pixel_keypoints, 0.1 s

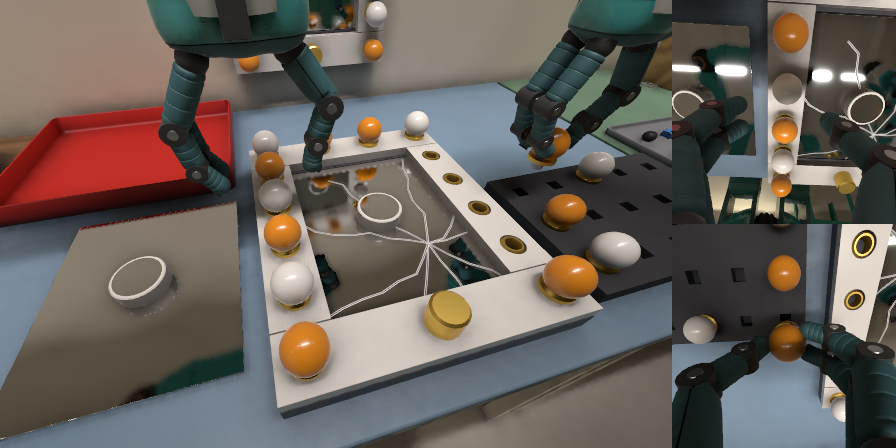R 231 -91 297, -2 71 71, -96 18 -20, 23, tips 0 -19 144, 12 21 146, -12 21 146. L -62 -53 248, 0 70 71, 97 -19 18, 64, tips 0 41 146, 12 -40 147, -12 -40 147. Base. Head -9 46. Camera 241, 0 -70 -72

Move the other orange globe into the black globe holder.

R798171533722378519701382529t500528486i500478491m500475490 L392145500479397502377420498t500500500i500500500m500500500 B500500500
